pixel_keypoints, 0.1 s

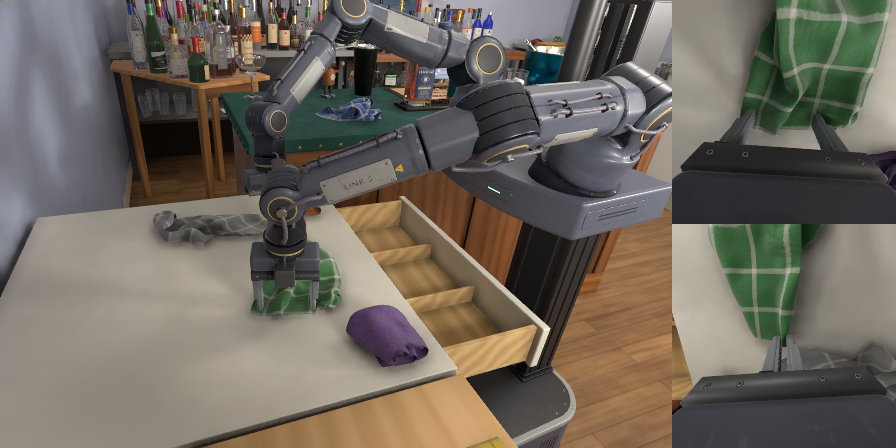R -136 -4 967, 2 93 36, -91 16 -38, 7. L -88 139 777, -5 81 58, 100 1 8, 82. Base. Camera 1301, 4 -87 -49

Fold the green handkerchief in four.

R434417500442494499433497501 L445537501477614501416615500 B500500500
